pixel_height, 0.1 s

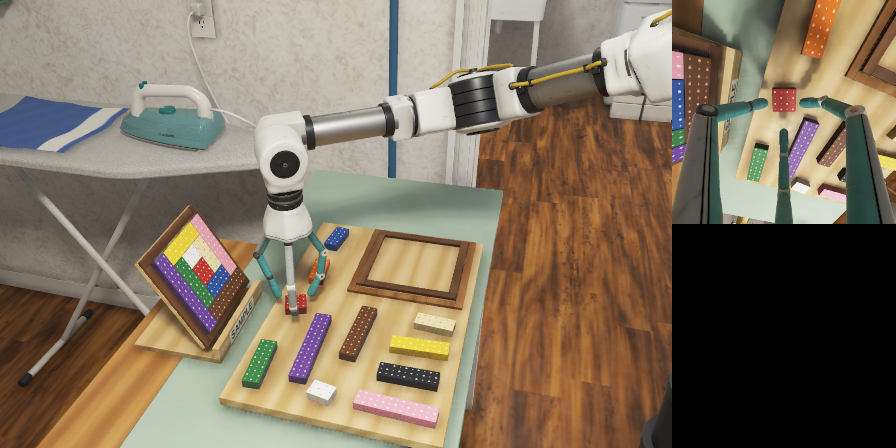R -103 741 916, 0 100 0, 89 0 -45, 55, tips 0 -35 200, 29 17 200, -29 17 200. Base. Camera 801, -2 54 84, 100 4 0

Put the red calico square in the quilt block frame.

R294302046t500501500i500500500m500500500 B500500500
